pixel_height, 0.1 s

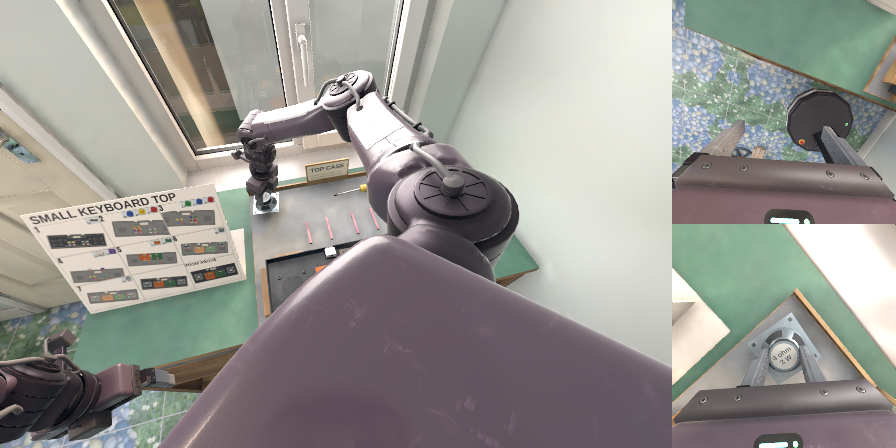R -240 656 566, -18 98 7, 38 1 93, 43. L -361 555 1, 0 100 0, 88 0 48, 110. Base. Head -59 55. Camera 729, 0 82 57, 100 0 0

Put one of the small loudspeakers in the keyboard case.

R265202092498523499490 L132399174500500500500 B500500500
